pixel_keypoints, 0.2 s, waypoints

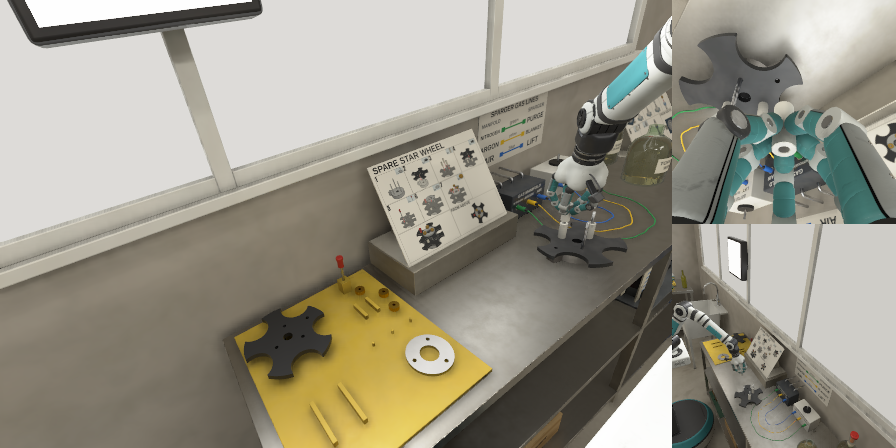R 595 -45 844, 21 69 70, -40 -59 70, 14, tips 0 -15 147, 14 -5 146, 9 12 147, -9 12 146, -14 -5 147. Base. Camera 1489, -16 -86 -48

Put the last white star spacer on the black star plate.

R758410515748470517741464506t500511494i484504491m491484490r507489493l515506491 B500500500
